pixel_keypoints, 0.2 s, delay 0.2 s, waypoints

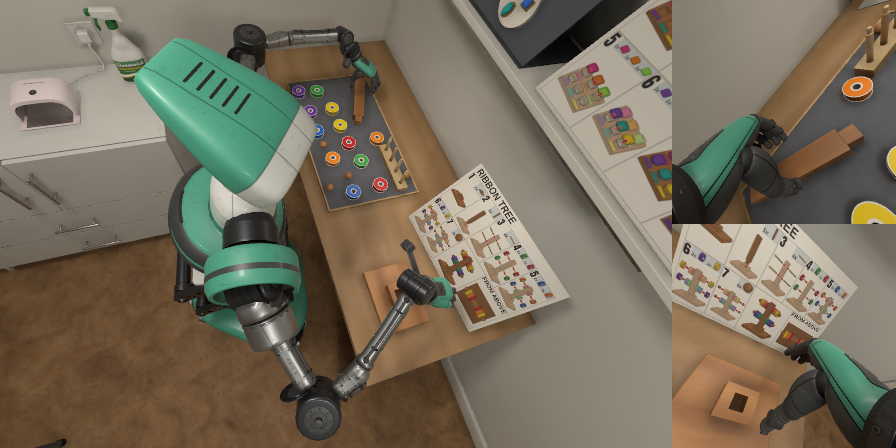R 244 192 880, -13 42 90, 98 -10 19, 96, tips 15 -12 123, 21 106 124, 4 106 125, -13 107 122, -28 104 102. L 104 -530 1267, -13 44 89, -99 -11 -9, 62, tips 15 -9 125, 21 -85 126, 4 -85 125, -12 -86 122, -28 -88 109. Base. Camera 1783, 13 -42 -90

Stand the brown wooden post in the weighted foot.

R606585499567607500606598499t500500500 L531259508513296507535301508t500500500i500500500m500500500r500501500 B500500499
